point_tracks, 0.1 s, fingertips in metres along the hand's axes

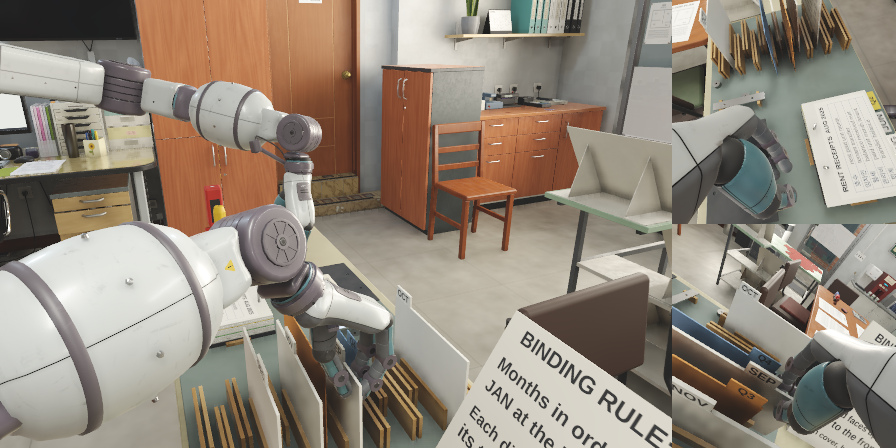R 21 210 645, 2 94 33, 93 -14 34, 0, tips 22 49 153, 34 68 154, 10 67 154. L -131 43 1110, -42 71 56, -50 -70 51, 18, tips 21 -39 153, 30 -77 154, 6 -77 155. Base. Camera 1351, -2 -94 -34
0: (349.2, 301.2, 0.605)
1: (343.5, 383.5, 0.641)
2: (357.4, 379.7, 0.648)
3 thumb: (0.022, 0.049, 0.153)
4 index: (0.034, 0.068, 0.154)
5 middle: (0.010, 0.067, 0.154)
10: (297.5, 203.3, 1.042)
11: (274.1, 236.1, 1.120)
12: (281.3, 247.9, 1.100)
13 thumb: (0.021, -0.039, 0.153)
14 index: (0.030, -0.077, 0.154)
15 middle: (0.006, -0.077, 0.155)
base: (0.000, 0.000, 0.000)

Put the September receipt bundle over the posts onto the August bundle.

0: (348.8, 281.4, 0.596)
1: (343.1, 366.0, 0.632)
2: (357.1, 362.3, 0.639)
3 thumb: (0.024, 0.074, 0.142)
4 index: (0.031, 0.055, 0.149)
5 middle: (0.008, 0.055, 0.148)
10: (297.4, 203.2, 1.042)
11: (274.1, 235.9, 1.120)
12: (281.3, 247.8, 1.100)
13 thumb: (0.021, -0.038, 0.153)
15 middle: (0.006, -0.078, 0.154)
